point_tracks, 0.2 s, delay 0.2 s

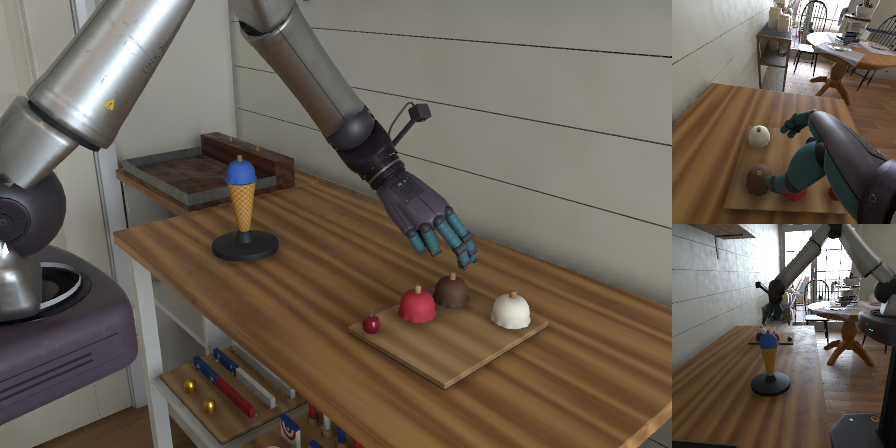R 169 36 928, 44 74 51, 42 33 -85, 71, tips 15 4 124, 24 89 125, 6 90 125, -10 40 66, -22 39 59. Camera 493, -1 -93 -36
0: (418.0, 185.2, 0.867)
1: (431.2, 236.4, 0.966)
2: (466.2, 258.2, 0.890)
3: (0.015, 0.004, 0.124)
4: (0.024, 0.089, 0.125)
5: (0.006, 0.090, 0.125)
6: (-0.010, 0.040, 0.066)
7: (-0.022, 0.039, 0.059)

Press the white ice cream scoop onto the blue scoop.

0: (464.0, 210.8, 0.849)
1: (477.4, 261.1, 0.945)
2: (512.4, 286.6, 0.865)
3: (0.016, 0.004, 0.124)
4: (0.024, 0.090, 0.125)
7: (-0.021, 0.039, 0.059)
